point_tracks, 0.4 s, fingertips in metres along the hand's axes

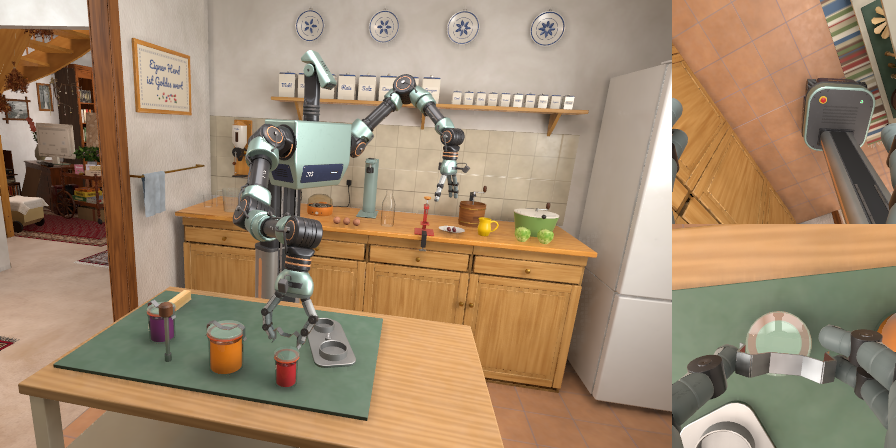R -113 250 934, -16 99 -3, -97 -15 21, 55, tips 0 -37 145, 12 31 146, -12 38 147. L 442 -112 1656, -5 97 23, -65 14 -75, 126, tips 0 75 145, 12 -74 147, -12 -74 147. Base. Camera 604, 5 -97 -24
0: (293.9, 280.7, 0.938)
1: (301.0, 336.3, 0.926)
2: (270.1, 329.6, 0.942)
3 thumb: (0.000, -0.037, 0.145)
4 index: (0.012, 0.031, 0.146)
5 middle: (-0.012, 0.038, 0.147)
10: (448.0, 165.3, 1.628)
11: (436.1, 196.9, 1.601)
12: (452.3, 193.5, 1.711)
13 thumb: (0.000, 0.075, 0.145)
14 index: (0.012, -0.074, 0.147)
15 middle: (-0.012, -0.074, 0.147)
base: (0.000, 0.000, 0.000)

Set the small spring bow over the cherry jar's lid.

0: (293.6, 294.5, 0.942)
1: (297.5, 349.4, 0.931)
2: (272.9, 343.9, 0.944)
3 thumb: (0.000, -0.034, 0.145)
5 middle: (-0.012, 0.031, 0.146)
10: (447.9, 165.3, 1.628)
11: (436.1, 196.9, 1.601)
12: (452.3, 193.5, 1.711)
